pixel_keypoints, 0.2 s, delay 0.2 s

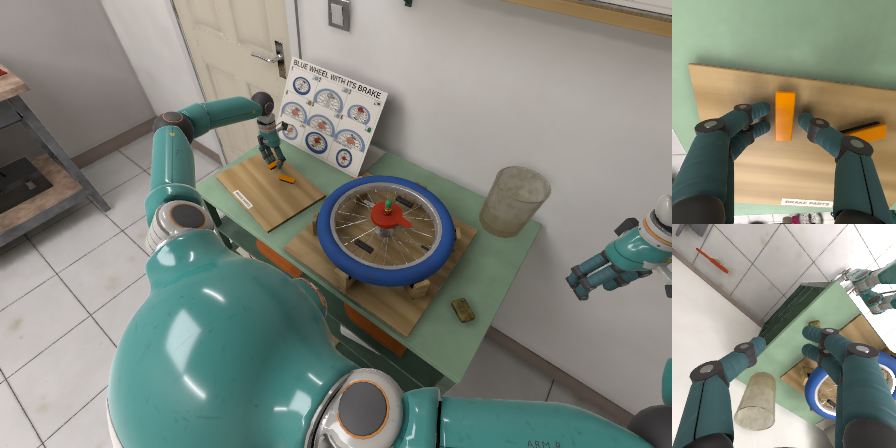R 456 109 572, 0 63 78, -99 11 -9, 40, tips 0 -29 146, 12 28 147, -12 28 147. L -224 -227 1196, 2 62 78, 71 54 -45, 30, tips 0 24 146, 12 -23 146, -12 -23 146. Base. Camera 820, 0 -63 -78

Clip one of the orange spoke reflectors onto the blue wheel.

R807532501774588501741594500t500500500i500501500m500501500 L432366501442410503435403498t500495500i500505500m500504500 B500500500
